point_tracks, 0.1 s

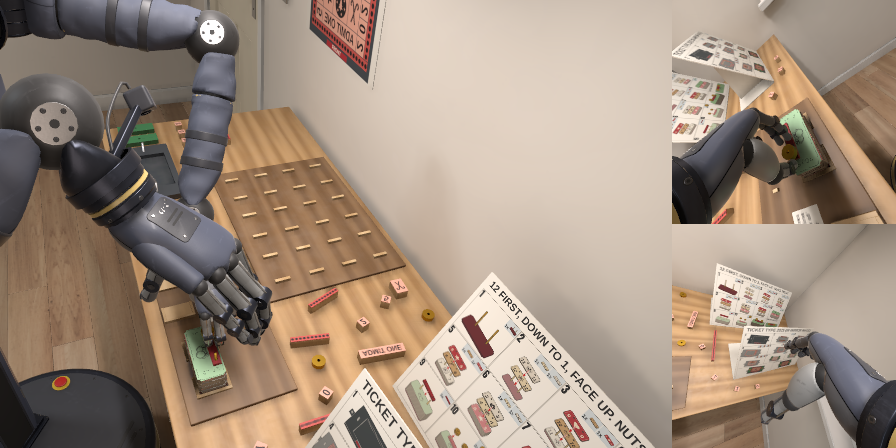R -134 81 538, -10 77 64, 98 19 -8, 96, tips 15 -12 123, 21 106 124, 4 106 125, -13 107 122, -28 104 102. L -238 200 991, -10 77 62, -46 -59 66, 30, tips 15 -24 124, 24 -69 125, 6 -69 125, -10 -40 62, -22 -40 56. Base. Camera 882, 10 -77 -64
0: (194.9, 210.3, 0.461)
1: (149.0, 291.2, 0.542)
2: (258.6, 314.1, 0.533)
3: (0.015, -0.012, 0.123)
4: (0.021, 0.106, 0.124)
5: (0.004, 0.106, 0.125)
6: (-0.013, 0.107, 0.122)
7: (-0.028, 0.104, 0.102)
10: (203.9, 284.6, 0.916)
11: (203.7, 320.0, 1.007)
12: (211.9, 339.5, 0.974)
13: (0.015, -0.024, 0.124)
14: (0.024, -0.069, 0.125)
15: (0.006, -0.069, 0.125)
16: (-0.010, -0.040, 0.062)
17: (-0.022, -0.040, 0.056)
base: (0.000, 0.000, 0.000)

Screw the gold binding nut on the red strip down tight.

0: (195.2, 209.2, 0.462)
1: (149.3, 290.3, 0.543)
2: (258.8, 313.1, 0.534)
10: (203.3, 284.6, 0.916)
11: (198.0, 322.5, 1.002)
12: (217.1, 336.0, 0.982)
15: (0.006, -0.068, 0.125)
16: (-0.010, -0.040, 0.064)
17: (-0.022, -0.040, 0.058)
